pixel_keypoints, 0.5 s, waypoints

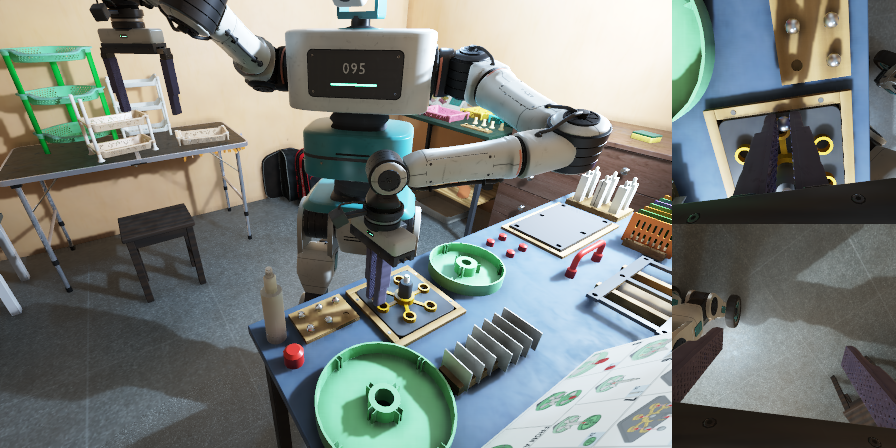R -446 -279 828, 0 86 50, -98 -10 18, 128. L 79 141 682, -1 86 50, -52 -43 74, 13. Base. Camera 517, 0 -86 -50

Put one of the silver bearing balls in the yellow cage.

R300243500 L551538519543606514551618521 B500500500
